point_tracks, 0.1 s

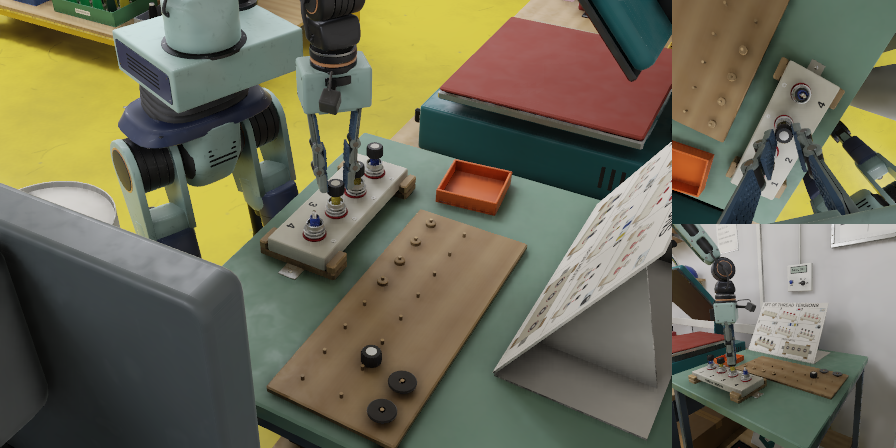R -1 -72 1191, 1 80 60, -98 14 -16, 26. Base. Camera 771, -1 -79 -61
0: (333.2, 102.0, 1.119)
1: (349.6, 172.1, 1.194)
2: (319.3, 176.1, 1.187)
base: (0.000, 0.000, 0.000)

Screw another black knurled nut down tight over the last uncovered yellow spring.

0: (332.8, 102.0, 1.119)
1: (346.8, 176.2, 1.186)
2: (320.9, 172.0, 1.196)
